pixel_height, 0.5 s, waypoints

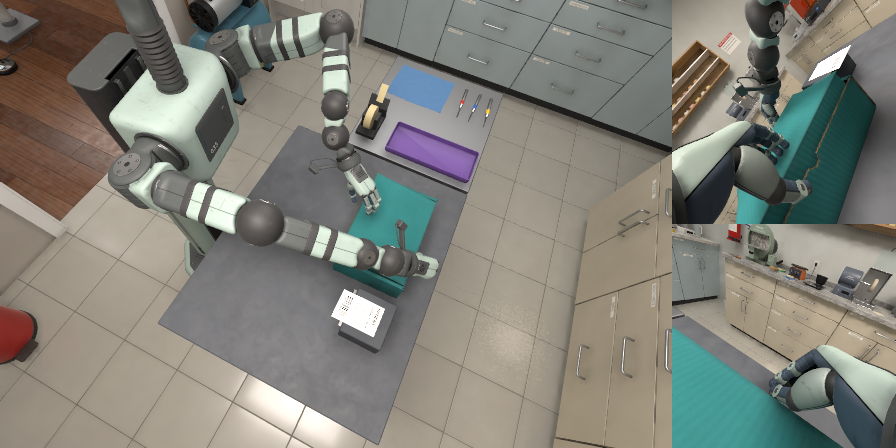R 280 853 325, 17 86 48, 94 1 -35, 0, tips 12 36 104, 18 43 106, 3 41 106, -10 42 102. L 114 813 466, 16 97 -19, -63 25 74, 47, tips 14 -10 105, 17 -71 105, 3 -70 104, -11 -65 102. Base. Camera 929, 5 89 44, 100 -5 0

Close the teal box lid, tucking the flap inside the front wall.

R421258076t501503499i499497499m500499500r500500500 L359205107514500512501t500501500i500499500m501500500r500499500 B500500500
